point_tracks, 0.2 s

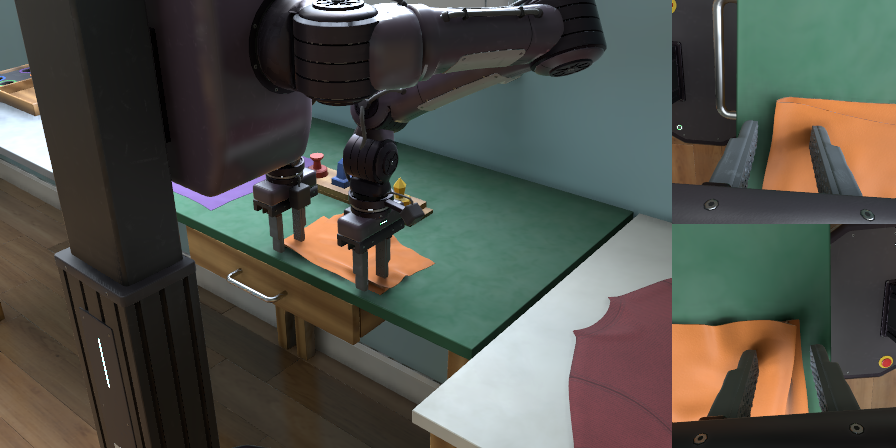R 58 84 1255, 3 88 47, -67 37 -64, 40. L -83 27 1371, 3 88 47, 67 -37 64, 40. Base. Camera 1430, -4 -88 -47
0: (370.3, 209.0, 1.198)
1: (382.9, 267.5, 1.274)
2: (359.0, 282.7, 1.235)
10: (283.8, 176.6, 1.314)
11: (299.9, 231.8, 1.390)
12: (275.7, 244.8, 1.351)
base: (0.000, 0.000, 0.000)

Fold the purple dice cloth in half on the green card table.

0: (368.1, 203.8, 1.191)
1: (384.4, 260.6, 1.272)
2: (353.9, 280.1, 1.224)
10: (281.7, 170.9, 1.307)
11: (301.1, 225.0, 1.388)
12: (270.3, 241.4, 1.339)
